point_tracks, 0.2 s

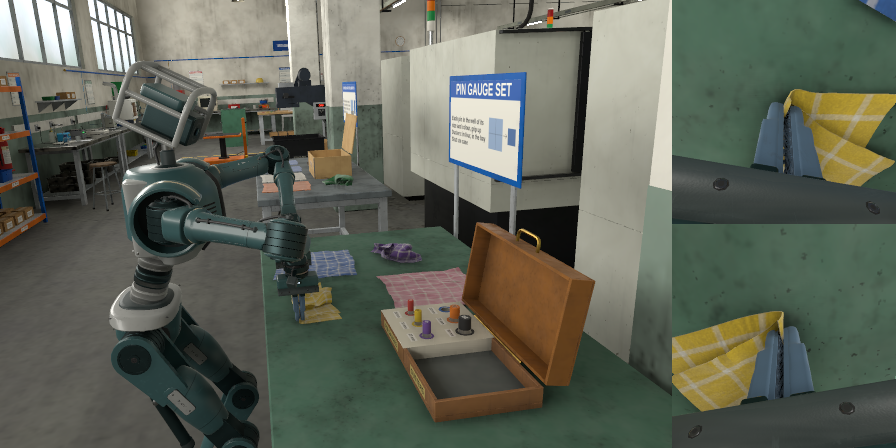R -100 255 1464, 5 96 26, -98 9 -15, 2. L -129 199 1678, 6 96 27, 99 -10 13, 4. Base. Camera 634, -5 -96 -26
0: (295.9, 274.2, 1.433)
1: (302.9, 314.3, 1.465)
2: (294.9, 315.2, 1.462)
10: (291.3, 249.8, 1.645)
11: (298.1, 285.0, 1.679)
12: (290.7, 285.9, 1.676)
base: (0.000, 0.000, 0.000)

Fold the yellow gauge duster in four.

0: (296.2, 273.4, 1.431)
1: (302.6, 313.6, 1.464)
2: (295.4, 314.4, 1.461)
10: (291.3, 249.0, 1.645)
11: (297.4, 284.3, 1.679)
12: (291.1, 285.0, 1.677)
